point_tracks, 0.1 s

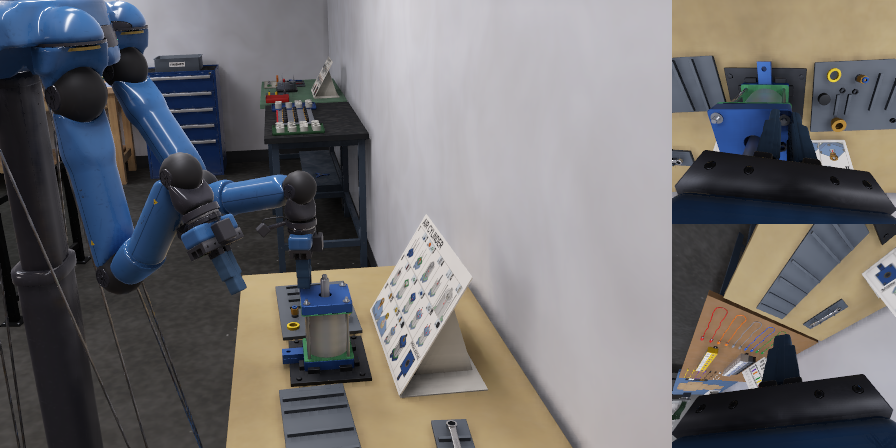R -177 110 1281, 44 90 -1, 59 -28 76, 0. L -72 131 1656, 3 95 32, 9 -32 94, 14. Base. Camera 843, -3 -95 -32
0: (205.8, 224.4, 1.283)
1: (231.6, 286.8, 1.273)
2: (239.4, 282.9, 1.289)
10: (300.9, 230.9, 1.618)
11: (304.5, 277.1, 1.673)
12: (302.5, 283.1, 1.640)
base: (0.000, 0.000, 0.000)

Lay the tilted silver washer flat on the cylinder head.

0: (205.8, 224.3, 1.283)
1: (231.6, 286.8, 1.274)
2: (239.5, 282.8, 1.289)
10: (301.0, 232.3, 1.619)
11: (304.6, 278.7, 1.672)
12: (302.8, 284.2, 1.643)
